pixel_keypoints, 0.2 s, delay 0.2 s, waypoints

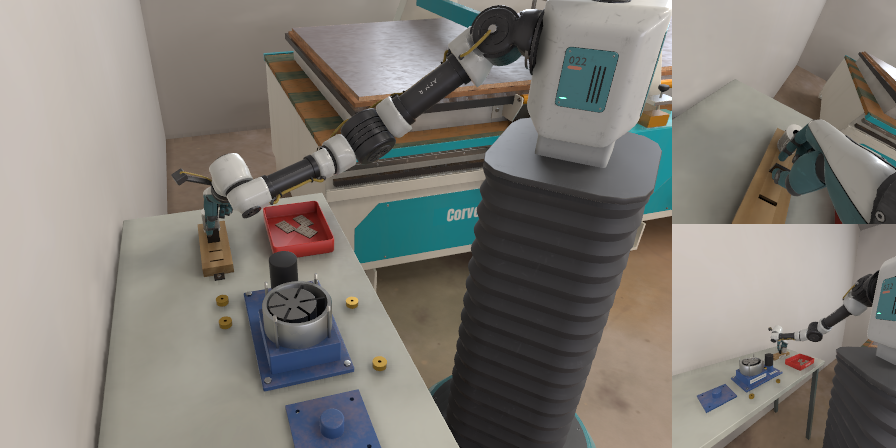R -307 8 1287, -22 86 46, -27 -51 82, 4, tips 15 33 125, 16 61 125, 6 43 75, -10 40 66, -21 39 60. Base. Camera 754, -1 -85 -53

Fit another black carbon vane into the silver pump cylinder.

R379442503374509505373504500t500509499i501493500m500500500r500501499l500501499 B500500500
